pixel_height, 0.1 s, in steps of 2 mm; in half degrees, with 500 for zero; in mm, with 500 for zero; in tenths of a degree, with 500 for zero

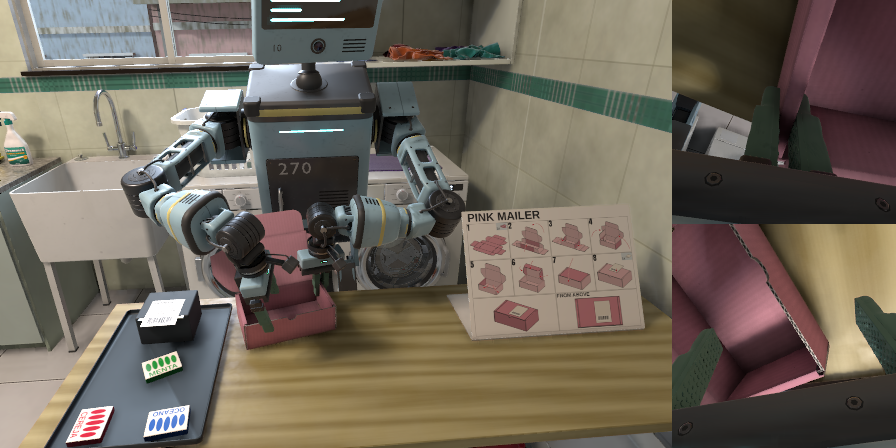R -155 549 792, 17 96 23, 0 23 -97, 100. L -53 611 955, -5 99 10, -94 -2 -34, 8. Base. Camera 1440, -1 40 91, 100 2 0

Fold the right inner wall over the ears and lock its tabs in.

R287308444499480492500 L319290413500500501498 B500500500
